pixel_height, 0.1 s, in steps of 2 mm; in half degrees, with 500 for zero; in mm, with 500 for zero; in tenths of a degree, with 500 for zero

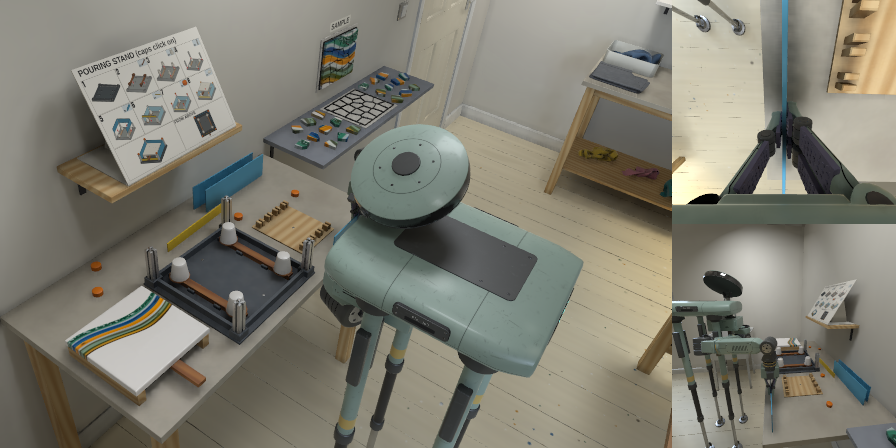R 210 1194 1543, -1 100 0, -85 0 52, 3. Base. Camera 2085, 7 62 78, 99 -11 0

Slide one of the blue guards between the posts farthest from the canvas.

R357216449500500500497 B500500500
